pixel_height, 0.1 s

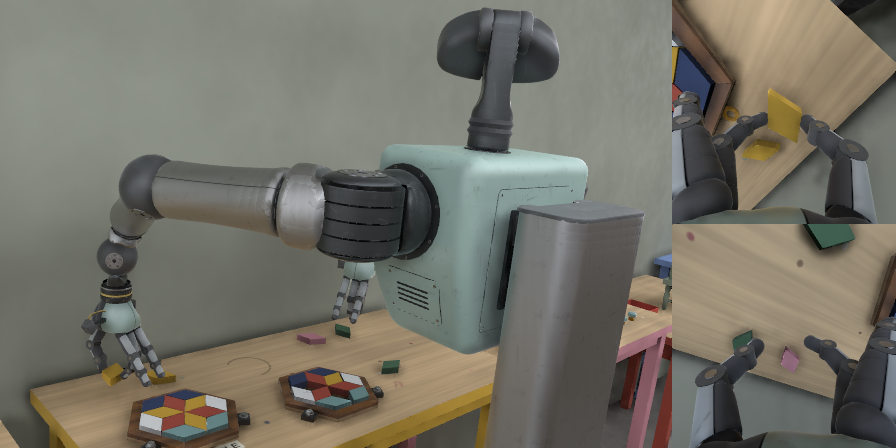R 102 537 1560, 0 100 0, -31 0 -95, 46, tips 0 -33 145, 23 100 131, 0 31 147, -23 101 131. L -391 589 1217, 0 100 -1, -94 0 35, 34, tips 0 27 145, 23 -94 136, 0 -25 146, -23 -94 136. Base. Camera 646, 2 20 98, 100 -10 0

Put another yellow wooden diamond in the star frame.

R355308109500500500501i500503497m500500500r500502498 L136362071500496500485t500494499i500507504m500509498r500504503 B500500500
